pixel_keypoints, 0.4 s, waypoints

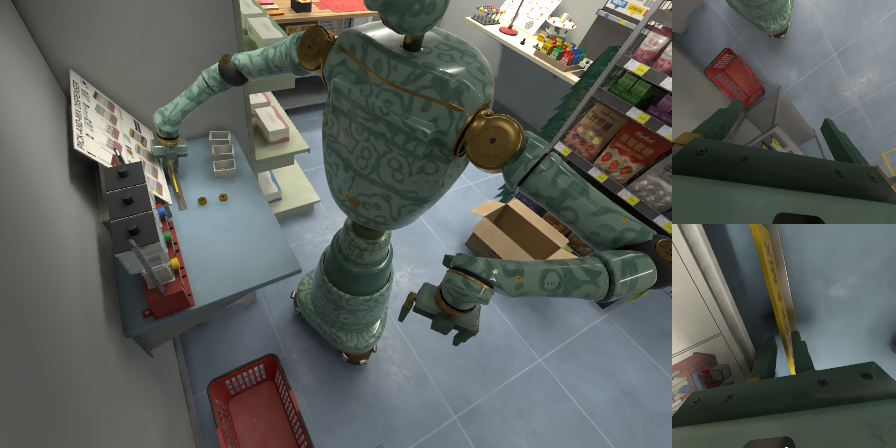R -612 -201 1219, -28 68 68, 84 -16 51, 21. L 199 220 699, -11 63 77, 91 37 -17, 110. Base. Camera 1680, 10 -63 -77

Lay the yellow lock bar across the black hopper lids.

R334382510330424510342421510 L613615500
